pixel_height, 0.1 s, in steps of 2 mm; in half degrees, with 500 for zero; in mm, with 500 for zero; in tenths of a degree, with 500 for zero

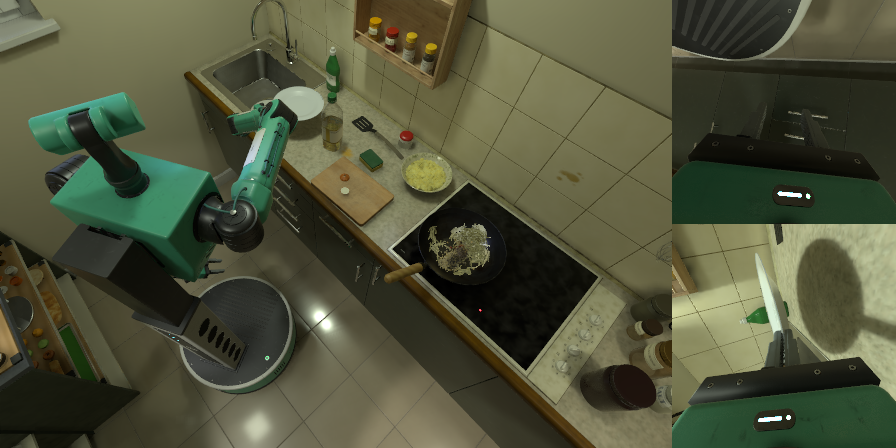R -246 1065 1198, 71 29 64, -22 96 -19, 3. L -581 1635 729, 74 59 31, -40 3 92, 51. Base. Camera 2084, 0 86 51, 100 0 0

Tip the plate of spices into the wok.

R280121485500500500497 L220265225 B500500500
